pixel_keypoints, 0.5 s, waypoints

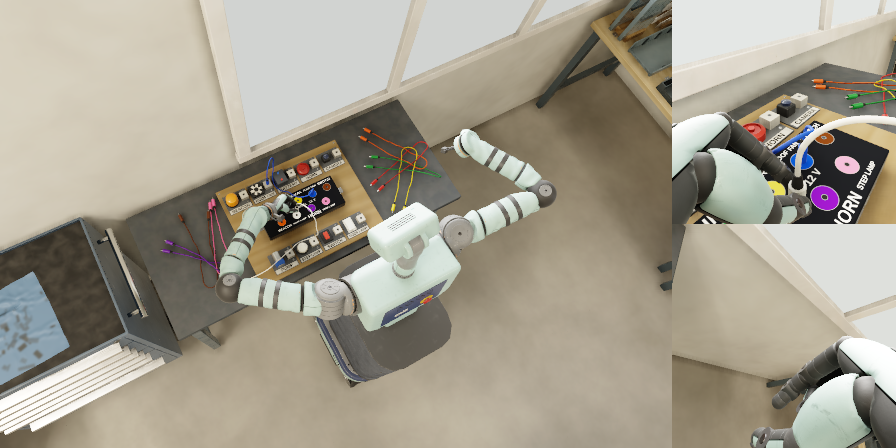R 479 -290 1878, 18 38 91, 20 -92 35, 11, tips 13 23 104, 13 55 105, 5 37 63. L -149 -60 1868, 65 30 70, -6 94 -35, 1, tips 12 -30 104, 13 -49 106, 5 -38 53. Base. Camera 2694, 7 -33 -94

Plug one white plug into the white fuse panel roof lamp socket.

R628357500626386501627380499t500500500i500500500m500500500 L436459503459476504459473502t501489496i502513496 B500500500
